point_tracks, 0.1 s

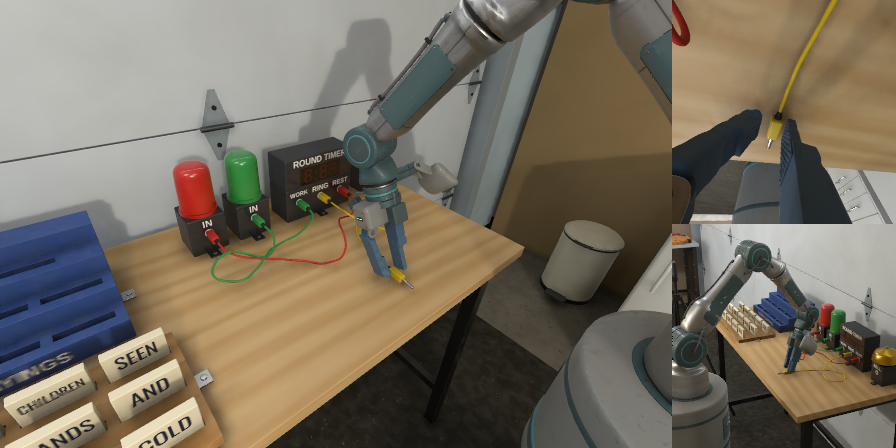R 125 80 703, 26 91 34, 82 -39 42, 29. Base. Camera 471, 4 -84 -55
0: (384.1, 208.3, 0.663)
1: (387.4, 267.8, 0.693)
2: (405.3, 257.3, 0.714)
base: (0.000, 0.000, 0.000)

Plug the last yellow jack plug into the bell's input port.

0: (383.6, 211.5, 0.666)
1: (386.7, 270.6, 0.697)
2: (404.5, 260.0, 0.717)
